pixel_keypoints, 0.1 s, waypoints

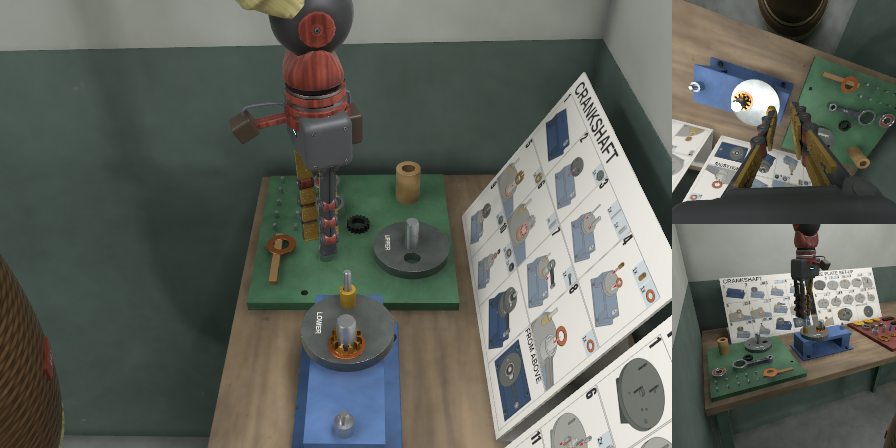R -15 10 852, 3 77 63, -30 -60 74, 22. Camera 743, -4 -77 -64

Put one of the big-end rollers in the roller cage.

R465361634478479631463463615
